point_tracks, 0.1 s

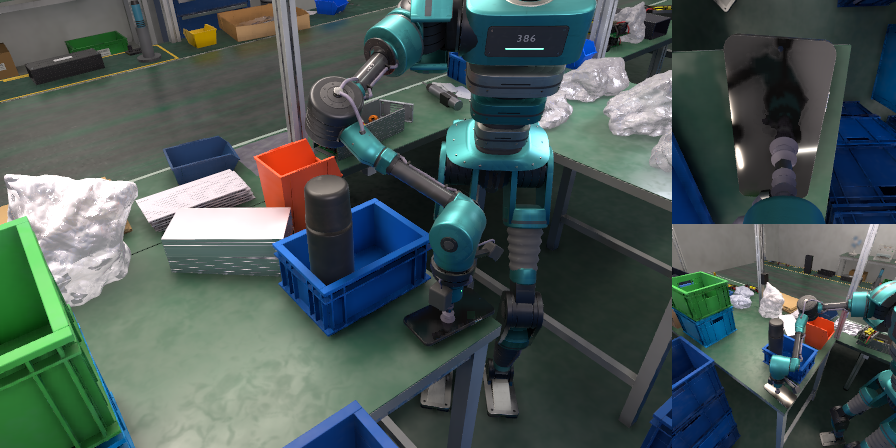R 192 161 901, 5 81 58, 72 37 -58, 0. Camera 1447, -5 -81 -58
0: (452.1, 263.4, 0.831)
1: (441.8, 314.3, 0.907)
2: (451.7, 319.8, 0.895)

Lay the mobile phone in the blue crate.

0: (453.4, 242.3, 0.809)
1: (442.3, 296.8, 0.884)
2: (453.2, 301.4, 0.874)
